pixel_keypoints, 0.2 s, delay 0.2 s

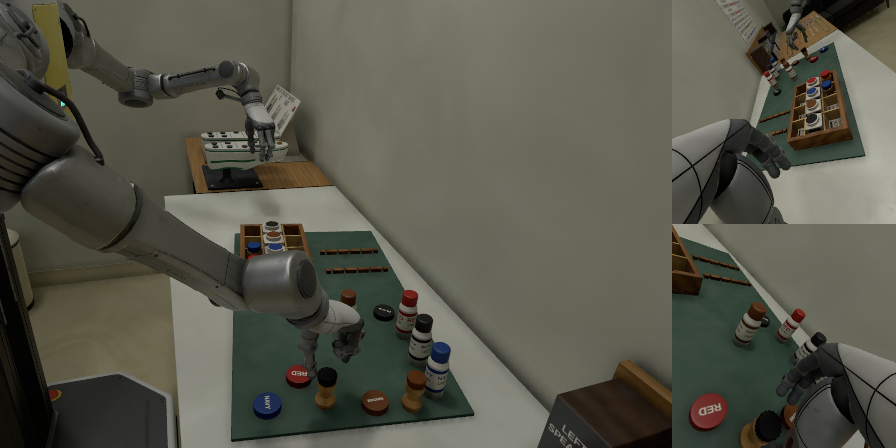R -14 226 761, -8 90 44, 75 -24 62, 51, tips 13 17 134, 26 85 135, 7 84 135, -11 44 71. L -240 -219 1411, -8 90 43, -63 -38 68, 60, tips 12 -13 134, 26 -89 136, 7 -89 135, -11 -44 71. Base. Camera 636, 7 -90 -43

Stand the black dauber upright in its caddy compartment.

R497618500473721497508693501t500500500i500500500m500501501r500500499 L422334500414387502429399498t500500500i500500500m500500500r500500500 B500500500
